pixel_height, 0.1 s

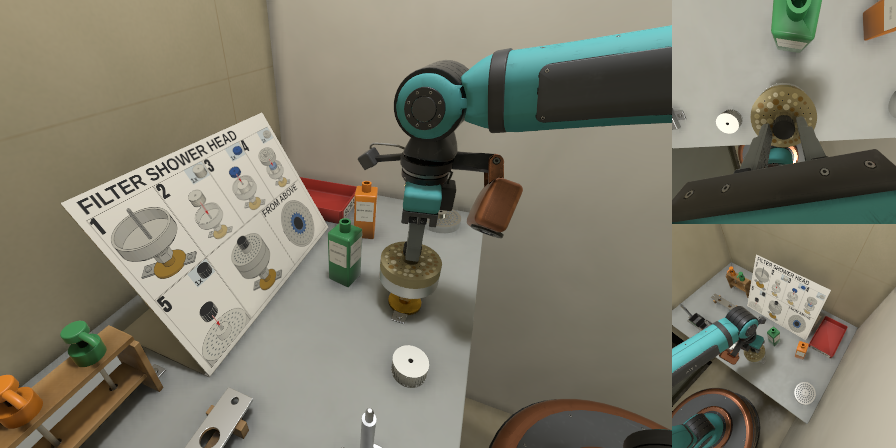R 122 324 424, 0 100 0, 24 0 97, 35. Camera 458, -1 56 83, 100 1 0

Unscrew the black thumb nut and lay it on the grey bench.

R413244133500509500500
